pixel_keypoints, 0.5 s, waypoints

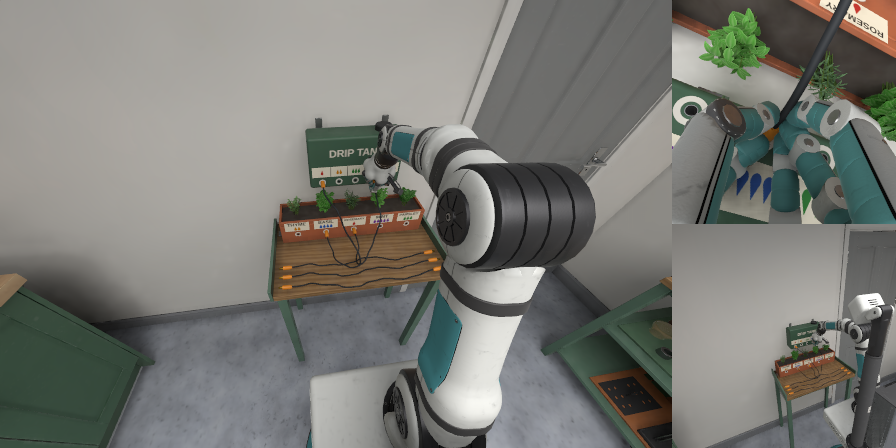R 131 -153 816, -8 24 97, -92 -38 2, 4, tips 0 -18 149, 16 -6 148, 6 -2 148, -2 5 150, -19 -6 143. Base. Camera 732, 0 -73 -68

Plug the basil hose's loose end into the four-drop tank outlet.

R545409470545439474529429475t500489497i511497499m510525499r486518497l492498503 B499500500
